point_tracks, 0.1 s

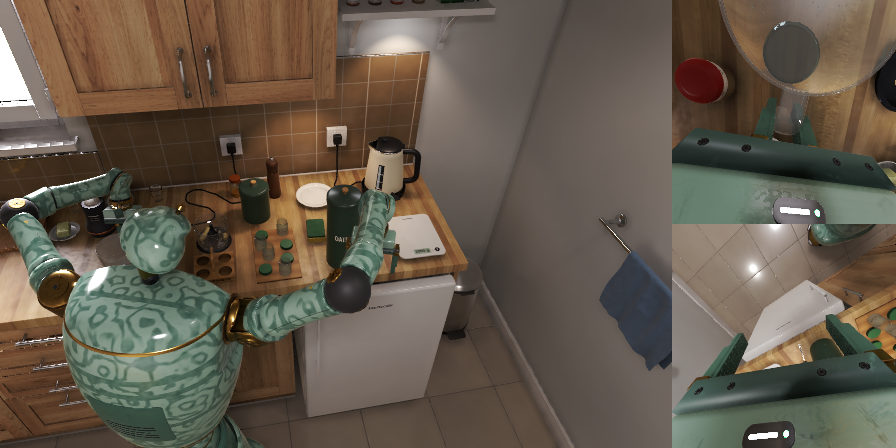R 95 113 1315, -2 75 67, -99 -12 10, 110. L -694 58 1607, -1 92 39, -100 2 -5, 22. Base. Camera 1215, 2 -74 -67
0: (373.0, 232.3, 1.235)
1: (393.4, 267.6, 1.308)
2: (346.2, 261.4, 1.321)
10: (121.4, 206.8, 1.561)
11: (121.0, 240.5, 1.606)
12: (133.8, 240.2, 1.609)
base: (0.000, 0.000, 0.000)

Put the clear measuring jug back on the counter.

0: (373.1, 232.4, 1.235)
1: (393.5, 267.6, 1.308)
2: (346.3, 261.4, 1.321)
10: (121.6, 206.7, 1.561)
11: (115.3, 240.5, 1.605)
12: (139.7, 240.1, 1.609)
